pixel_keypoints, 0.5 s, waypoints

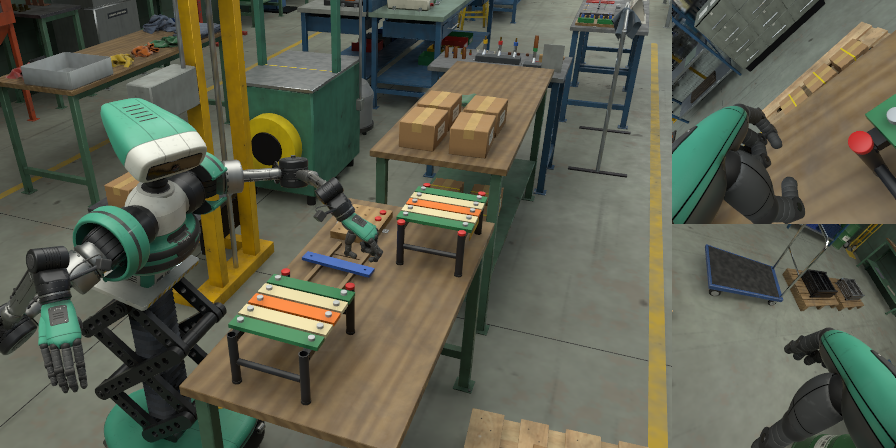R -519 285 1316, 2 87 49, 36 45 -82, 96, tips 15 -12 123, 21 106 124, 4 106 125, -13 107 122, -28 104 102. L 77 104 1847, 4 88 47, -91 -17 39, 21, tips 17 -22 107, 17 -72 108, 6 -43 69, -10 -42 61, -22 -40 54. Base. Camera 1179, -2 -88 -48

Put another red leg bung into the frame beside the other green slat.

R231637500 L544454583539505578550505585t500499499i499500499m500500505r500501506l500500504 B500500500
